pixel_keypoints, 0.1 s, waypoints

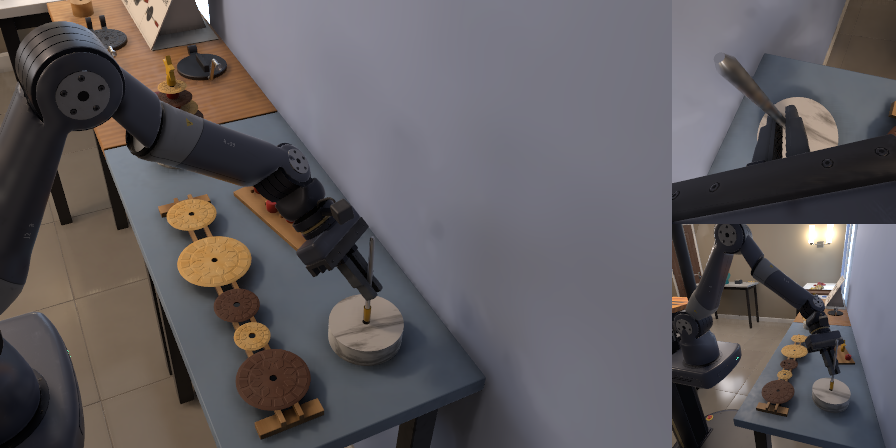R 53 99 1039, 60 78 20, -51 55 -66, 7. Base. Camera 1745, 3 -76 -65

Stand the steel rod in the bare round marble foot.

R486520513535603511529615516 B500500500
